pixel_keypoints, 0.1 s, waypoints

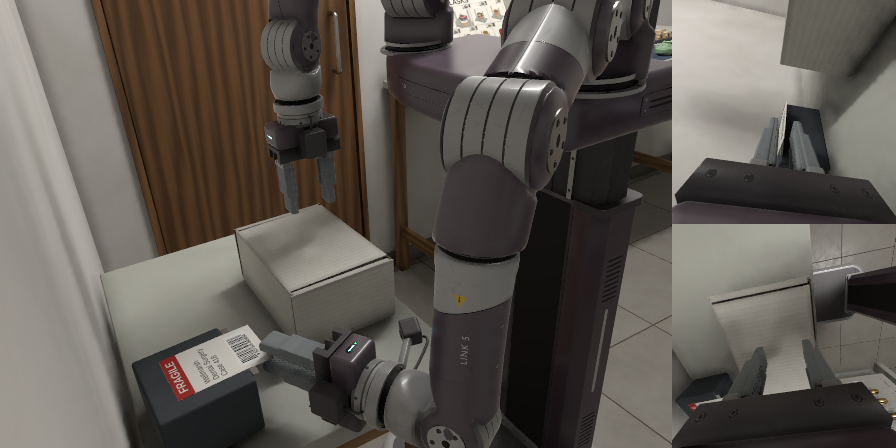R -39 -39 829, 9 89 46, 88 -28 38, 50. L -69 150 639, -84 -17 51, 9 89 45, 20. Base. Camera 1346, -8 -88 -46

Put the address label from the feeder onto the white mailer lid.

R440334487432459491467444485 L523739507437708506432669506 B500500500
